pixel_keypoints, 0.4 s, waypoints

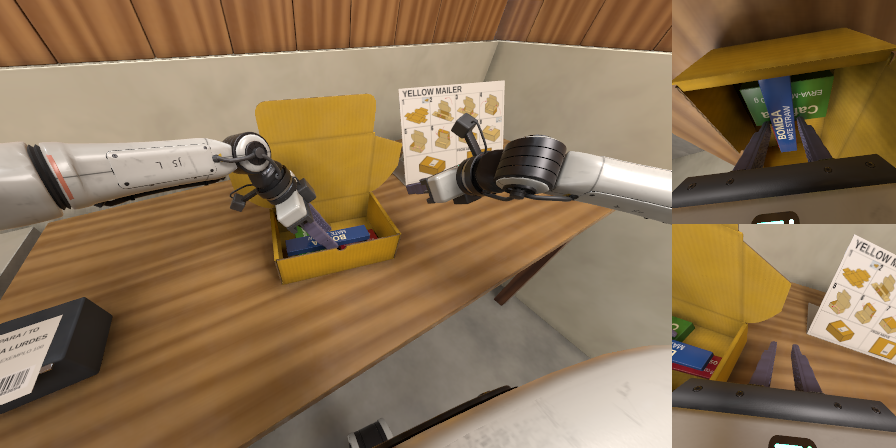R 200 -92 544, -19 -7 98, 91 -39 15, 28. L -19 30 533, 48 54 69, -27 -65 71, 49. Base. Head -19 43. Camera 430, 0 -73 -68

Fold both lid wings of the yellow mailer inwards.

R615433500572448500589437500 L460457462487491474495524461 B500500500
